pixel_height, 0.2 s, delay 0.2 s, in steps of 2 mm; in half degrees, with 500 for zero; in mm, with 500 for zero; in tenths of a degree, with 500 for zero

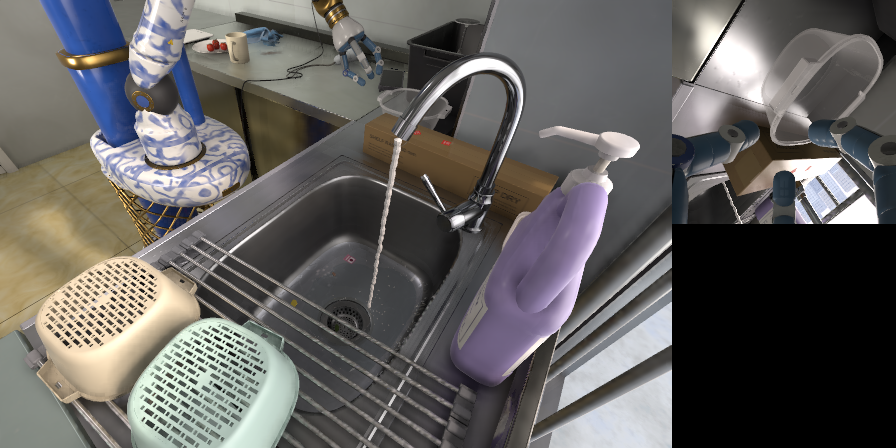R 98 308 900, 56 73 -39, 66 -68 -32, 42, tips 0 -29 146, 25 14 146, -25 15 146. Base. Camera 1234, 1 70 71, 100 -2 0

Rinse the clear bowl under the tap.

R373073460508505491499t500500501i501501500m500500500 B500500500
